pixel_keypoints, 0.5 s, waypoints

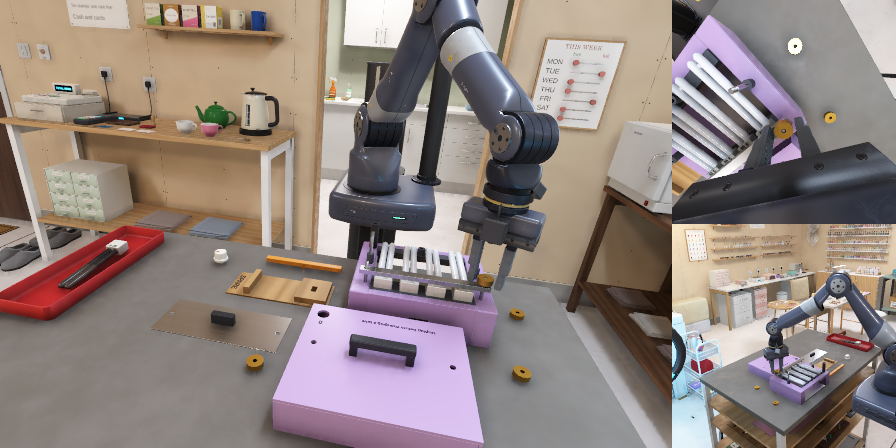R 244 86 613, -7 91 40, 81 28 -51, 32. Base. Camera 1290, 6 -92 -39

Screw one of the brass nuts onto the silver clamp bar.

R665474503635574485661580519 B500500500
